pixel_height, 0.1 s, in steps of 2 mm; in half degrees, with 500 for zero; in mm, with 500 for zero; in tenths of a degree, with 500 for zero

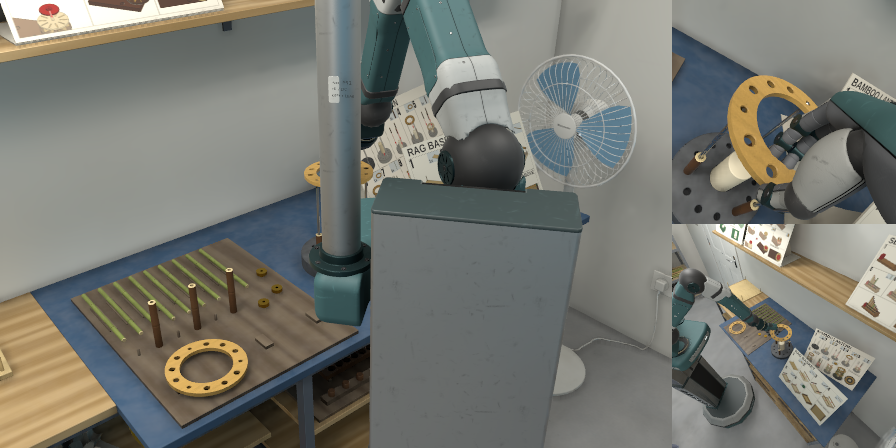R 13 664 1401, -2 100 0, -28 0 96, 23, tips 15 26 124, 25 64 126, 6 64 125. Base. Camera 1764, -1 48 88, 100 2 0

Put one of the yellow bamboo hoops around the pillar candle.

R346182548500500500485t503521494i498487496m500491497
